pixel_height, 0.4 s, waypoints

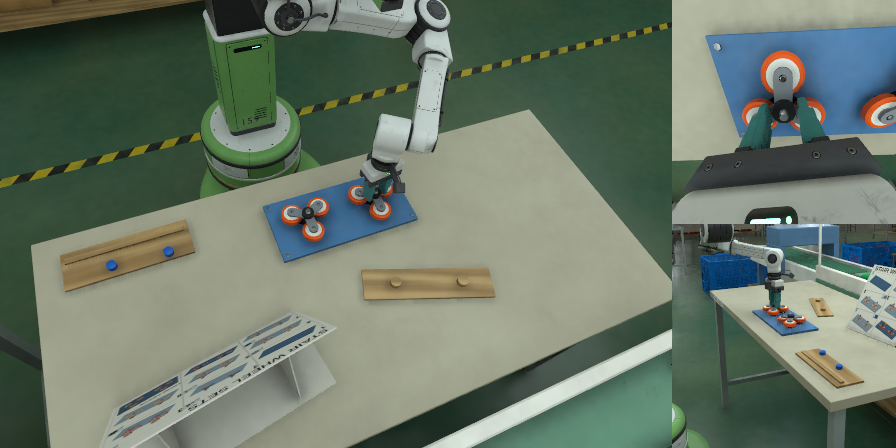R 186 982 710, 0 100 0, -86 0 -51, 38. Base. Camera 1041, 7 85 52, 100 -8 0

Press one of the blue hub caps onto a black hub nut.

R365183104500500500497 B500501500
